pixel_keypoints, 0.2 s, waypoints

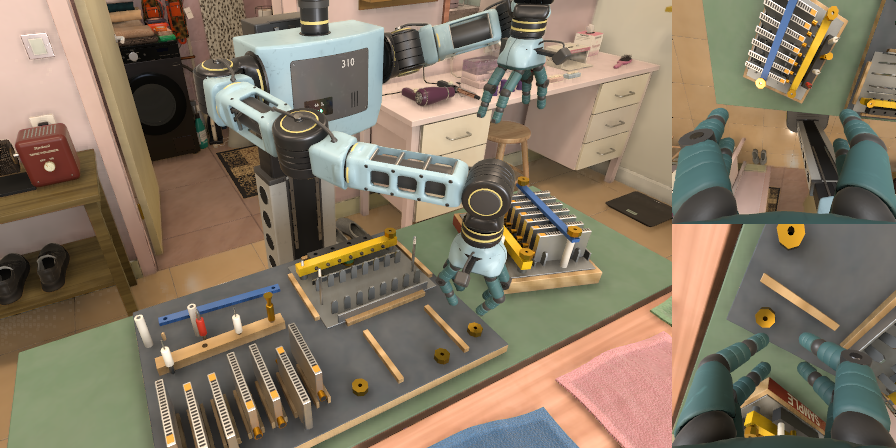R 230 124 765, 7 78 62, -86 -26 44, 30, tips 19 -23 131, 19 24 131, -19 23 131, -19 -23 131. L 354 -235 897, 3 83 56, -85 32 -43, 112, tips 19 66 131, 19 -66 131, -19 -66 131, -19 66 131. Base. Camera 607, -3 -83 -56

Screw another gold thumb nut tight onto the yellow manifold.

R641532504649620500617603504t500500500i500500500m500500500r500501500 L686230500651335500695314500
